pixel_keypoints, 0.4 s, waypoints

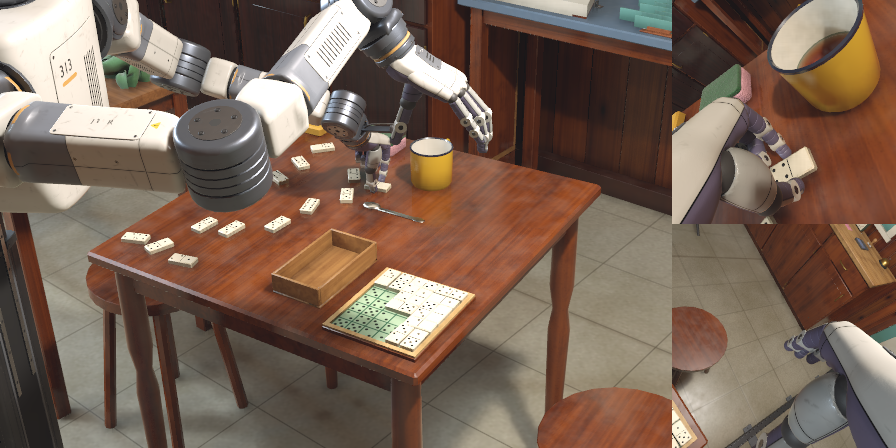R 141 -119 1429, 5 87 49, 99 2 -14, 96, tips 15 -12 123, 21 106 124, 4 106 125, -13 107 122, -28 104 102. L 84 -85 2103, 6 85 52, -43 49 -76, 11, tips 15 -28 125, 15 -65 125, 6 -43 74, -10 -40 66, -22 -39 59. Base. Camera 983, -5 -87 -49

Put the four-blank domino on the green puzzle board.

R601246500 L538342493537426495542419491t501487496i501511497m500500495r500500496l501499496 B500500500
